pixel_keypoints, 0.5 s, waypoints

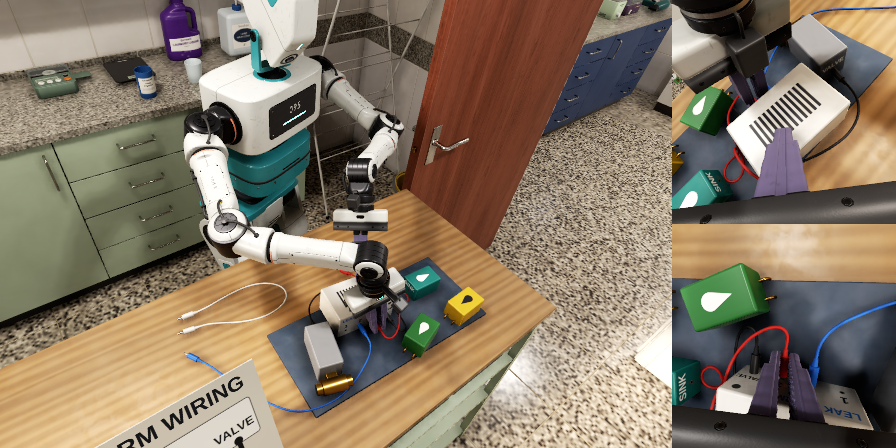R 100 243 1047, 12 67 73, -88 41 -23, 11. L 60 130 1070, 0 99 14, -99 -2 11, 0. Base. Camera 919, 8 -73 -68

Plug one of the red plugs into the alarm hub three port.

R537605509542640511535646513 L524514510520584513528584513 B500500500
